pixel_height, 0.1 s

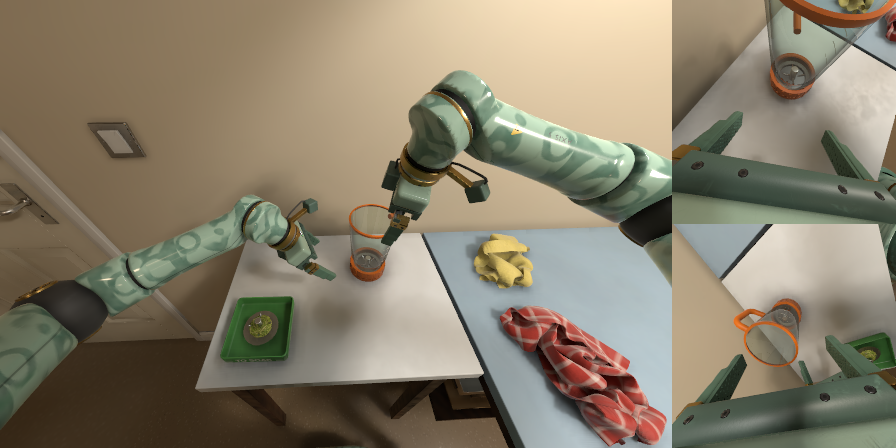R 115 282 340, -8 95 30, -31 26 -91, 110. L -36 443 364, 54 81 22, 38 1 -93, 110. Base. Camera 550, 0 67 74, 100 0 0

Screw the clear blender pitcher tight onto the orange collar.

R394214269502498500500 L319256110498500505501 B500500500
